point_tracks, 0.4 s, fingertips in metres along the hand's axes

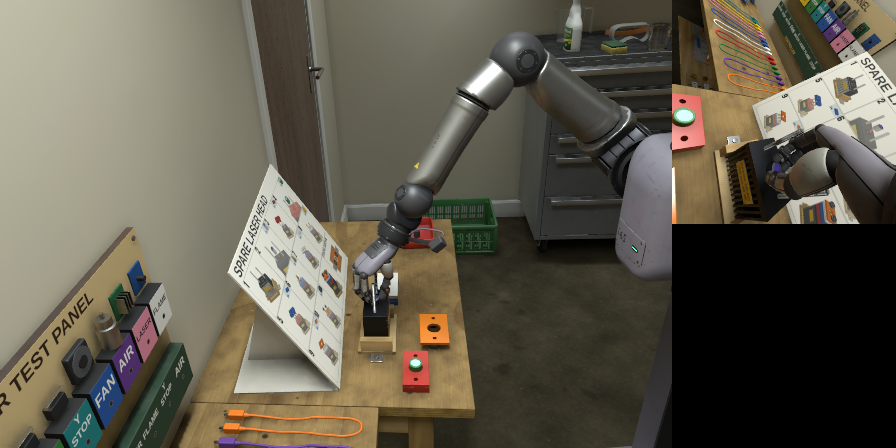R 75 139 1036, 9 86 49, -90 28 -32, 9, tips 13 26 104, 18 49 105, 3 47 105, -11 42 102. Base. Camera 734, -10 -86 -49
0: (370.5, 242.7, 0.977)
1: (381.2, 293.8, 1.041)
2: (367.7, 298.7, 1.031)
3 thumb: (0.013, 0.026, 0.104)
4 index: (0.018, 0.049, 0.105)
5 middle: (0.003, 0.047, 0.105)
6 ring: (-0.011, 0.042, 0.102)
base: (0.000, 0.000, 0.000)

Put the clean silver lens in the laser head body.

0: (370.5, 242.8, 0.977)
1: (380.5, 294.1, 1.040)
2: (368.3, 298.6, 1.032)
3 thumb: (0.013, 0.027, 0.104)
4 index: (0.018, 0.050, 0.105)
5 middle: (0.002, 0.047, 0.105)
